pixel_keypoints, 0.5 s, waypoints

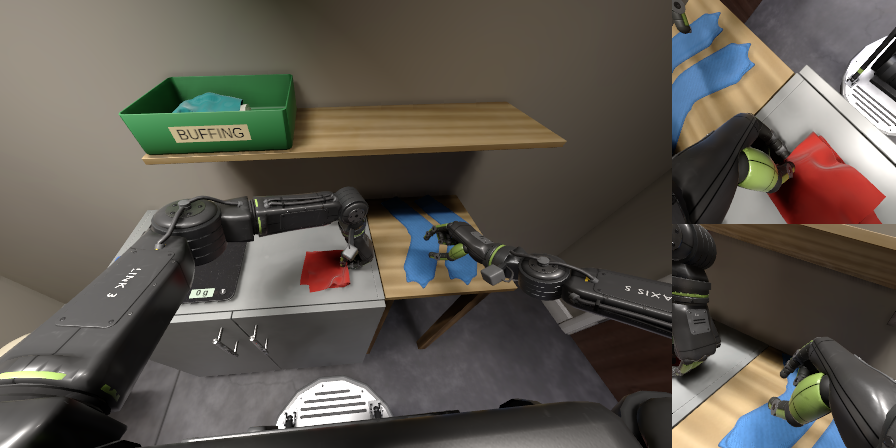R 246 57 581, -45 32 83, -17 -95 27, 17, tips 15 25 124, 15 69 125, 6 43 74, -10 40 66, -21 39 60. L 28 116 644, -48 56 68, -88 -35 -33, 0, tips 16 -41 123, 17 -56 124, 7 -45 63, -11 -43 56, -22 -42 51. Base. Camera 1380, 0 -67 -74

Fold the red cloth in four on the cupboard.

R638511500595543498591519502t500500500i500500500m500500500r500500499l501500500 L534550450506567476514574473t501494498i501507498m500500500r500500500l500500500 B500500500
